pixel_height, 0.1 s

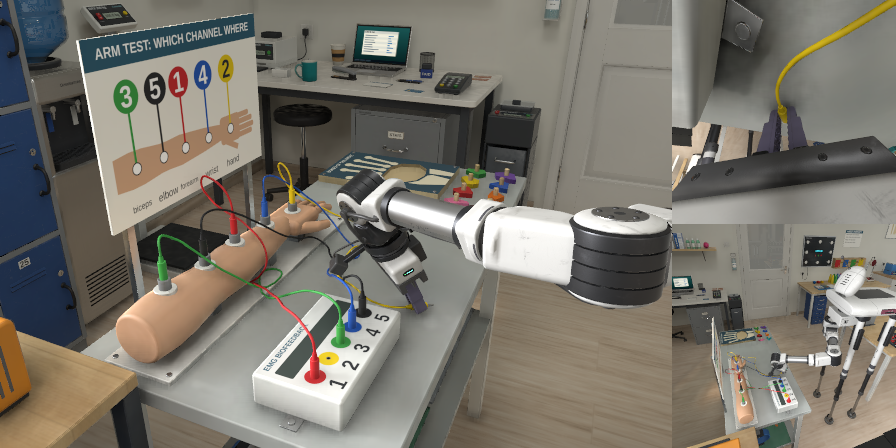R 134 523 814, 41 90 14, -32 0 95, 11. Base. Camera 540, 0 42 91, 100 0 0

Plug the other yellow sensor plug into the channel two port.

R415290041500501502489 B500500500
